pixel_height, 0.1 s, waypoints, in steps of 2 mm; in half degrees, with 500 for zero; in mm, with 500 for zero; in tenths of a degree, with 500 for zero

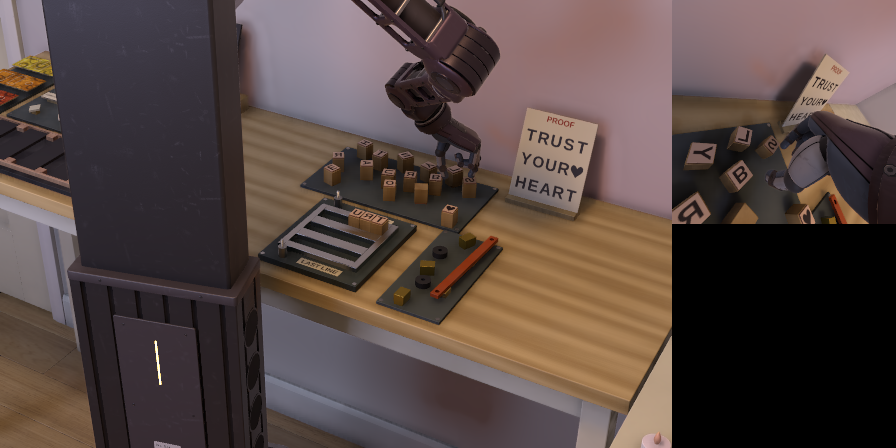R 210 978 1719, -1 100 -1, 99 1 10, 20, tips 13 16 104, 12 63 106, 5 36 62, -9 34 55, -18 32 50. Base. Camera 1858, 0 53 85, 100 1 0

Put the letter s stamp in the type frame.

R469170438500515499501t499500500i500500500m500500500r500500500l500500500 B501500500
